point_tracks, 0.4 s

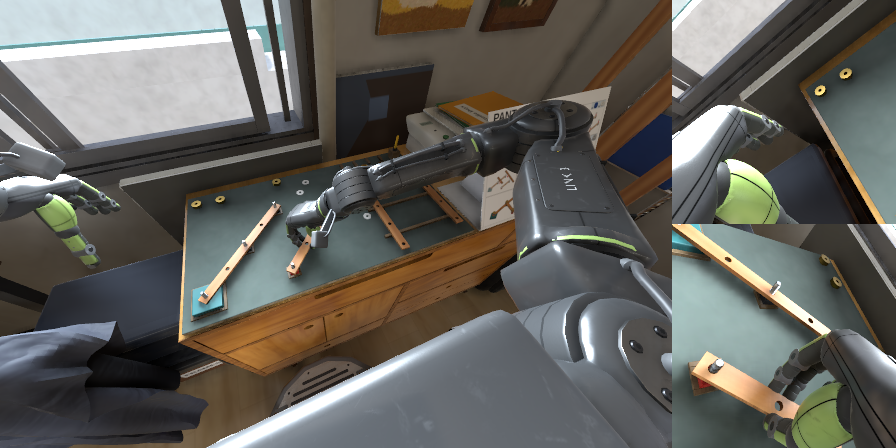R -74 46 553, -2 64 77, -92 -32 24, 16, tips 15 29 124, 24 60 125, 6 61 125, -10 40 59, -20 39 54. L -386 12 368, 0 63 78, 36 72 -59, 96, tips 15 12 123, 21 -106 124, 4 -106 125, -13 -107 122, -28 -104 102. Base. Head -21 51. Camera 500, 0 -63 -78
0: (300.2, 208.0, 0.461)
1: (311.4, 244.1, 0.549)
2: (298.5, 239.2, 0.557)
3: (0.015, 0.029, 0.124)
4: (0.024, 0.060, 0.125)
5: (0.006, 0.061, 0.125)
6: (-0.010, 0.040, 0.059)
7: (-0.020, 0.039, 0.054)
10: (20.2, 170.8, 0.274)
11: (90.3, 258.9, 0.334)
12: (108.3, 206.0, 0.402)
13: (0.015, 0.012, 0.123)
14: (0.021, -0.106, 0.124)
15: (0.004, -0.106, 0.125)
16: (-0.013, -0.107, 0.122)
17: (-0.028, -0.104, 0.102)
base: (0.000, 0.000, 0.000)
head: (-0.372, 0.890)

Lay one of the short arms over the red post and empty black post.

0: (300.7, 210.0, 0.466)
1: (309.4, 244.6, 0.555)
2: (301.2, 241.4, 0.561)
3: (0.015, 0.028, 0.124)
4: (0.024, 0.061, 0.125)
5: (0.006, 0.062, 0.125)
10: (20.3, 170.7, 0.275)
11: (90.3, 258.9, 0.334)
12: (108.3, 206.0, 0.402)
head: (-0.370, 0.891)
